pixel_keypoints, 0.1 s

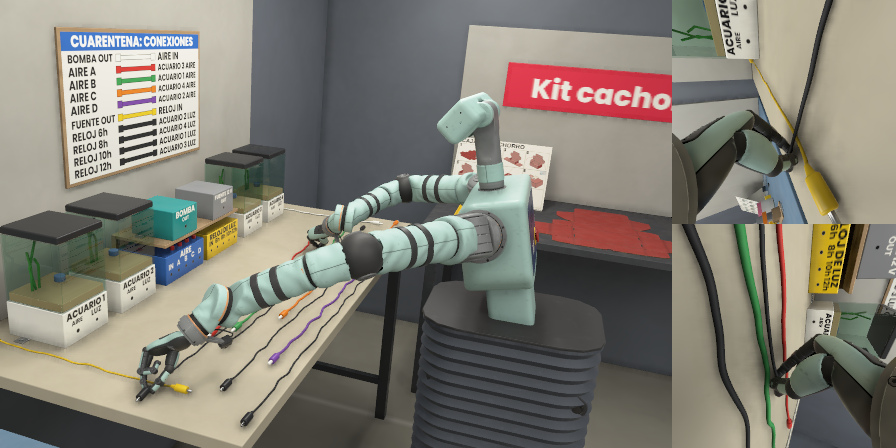R -52 69 1986, 12 51 86, -96 -15 22, 0, tips 13 33 104, 13 48 105, 5 37 60. L -352 308 1170, -21 89 -40, 97 14 -21, 0, tips 13 -32 103, 14 -47 104, 5 -37 55. Base. Camera 1501, 7 -95 -30

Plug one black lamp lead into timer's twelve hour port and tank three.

R478504500486532500480531500t501509497i502489497m500500498 L334652500319744500309741500t500494499i501505499m500500498 B500500500
